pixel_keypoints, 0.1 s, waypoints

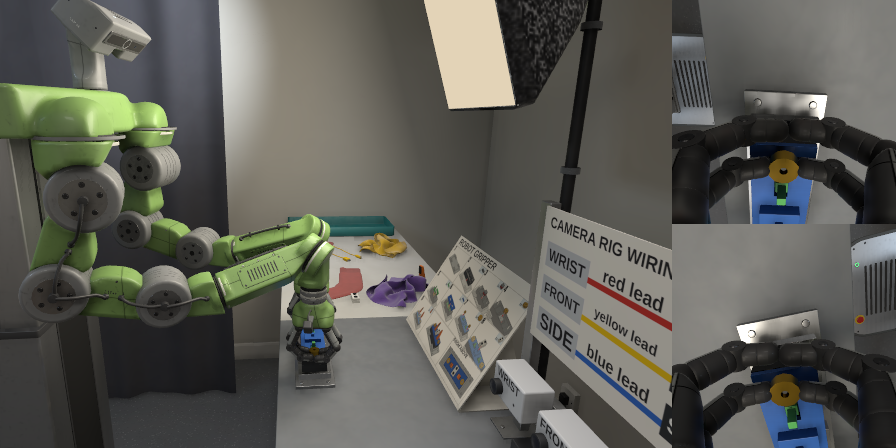R -51 310 1005, -1 97 25, -100 -3 7, 0, tips 19 -11 126, 18 5 124, -18 18 129, -18 -17 129. L -67 266 1182, -2 97 24, 99 -1 13, 0, tips 18 10 126, 18 -5 124, -18 -17 130, -18 17 130. Base. Camera 604, 2 -97 -25

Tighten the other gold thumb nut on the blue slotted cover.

R473626504479702493467694514t500493505i500513507m500500502r500499502 L479584498484648490471644506t500508504i500487506m500499501r500500501 B500500500
